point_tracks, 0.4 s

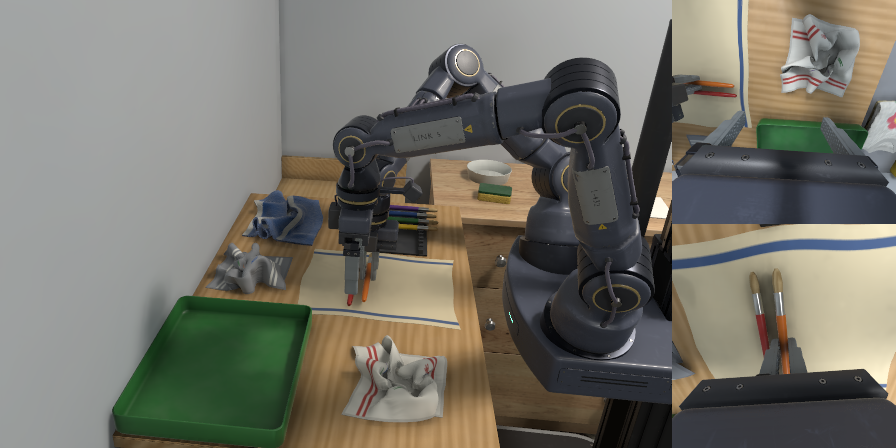R 68 105 1291, -2 89 46, 99 8 -11, 12. L 32 73 1028, -2 89 46, -12 45 -88, 110. Base. Camera 706, 2 -89 -46
0: (370.0, 221.9, 1.236)
1: (359.7, 271.5, 1.293)
2: (374.6, 272.9, 1.290)
10: (356.5, 202.2, 0.973)
11: (350.0, 287.3, 0.971)
12: (357.5, 247.8, 1.086)
base: (0.000, 0.000, 0.000)

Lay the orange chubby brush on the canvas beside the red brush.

0: (369.4, 226.7, 1.242)
1: (360.0, 276.0, 1.298)
2: (373.3, 277.2, 1.295)
10: (356.6, 202.2, 0.974)
11: (349.9, 287.3, 0.971)
12: (357.4, 247.8, 1.086)
